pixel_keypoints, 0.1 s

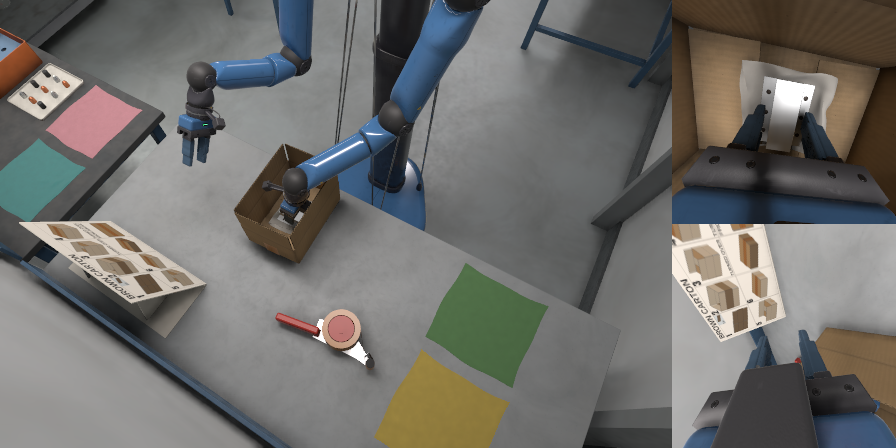R -392 -180 1174, -23 86 45, 47 -30 83, 41. L -132 -36 1351, -11 35 93, 49 -80 35, 52. Base. Camera 1239, -5 -43 -90

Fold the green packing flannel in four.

R363339500 L458452482463463483451490482 B500500500
